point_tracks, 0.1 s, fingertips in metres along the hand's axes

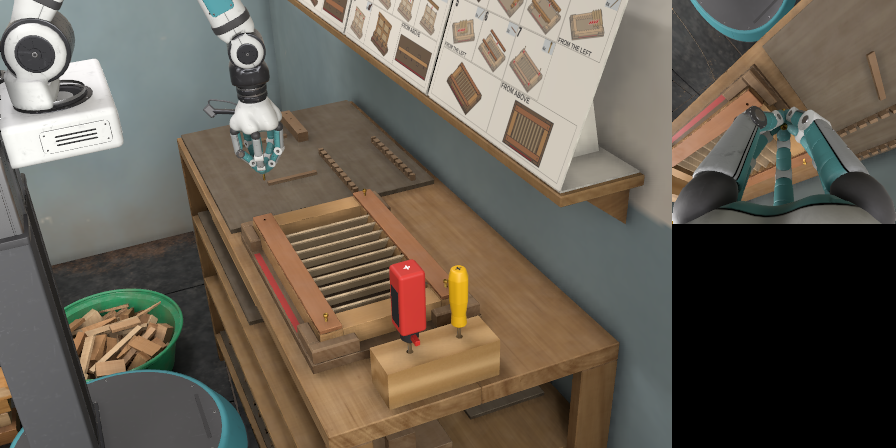R -152 -121 1689, 8 86 51, 94 -24 26, 0, tips 0 -7 145, 6 -2 147, 4 6 145, -5 7 146, -7 -2 146. Base. Camera 882, -8 -86 -50
0: (253.8, 110.5, 1.628)
1: (256.6, 165.5, 1.687)
2: (265.9, 163.4, 1.692)
3 thumb: (0.000, -0.007, 0.145)
4 index: (0.006, -0.002, 0.147)
5 middle: (0.004, 0.006, 0.145)
6 ring: (-0.005, 0.007, 0.146)
7 little: (-0.007, -0.002, 0.146)
base: (0.000, 0.000, 0.000)

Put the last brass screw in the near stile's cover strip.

0: (251.9, 125.1, 1.582)
1: (254.8, 181.4, 1.640)
2: (264.4, 179.1, 1.645)
3 thumb: (0.000, 0.001, 0.140)
4 index: (-0.009, 0.004, 0.137)
5 middle: (-0.004, -0.005, 0.137)
6 ring: (0.003, -0.004, 0.137)
7 little: (0.008, 0.003, 0.136)
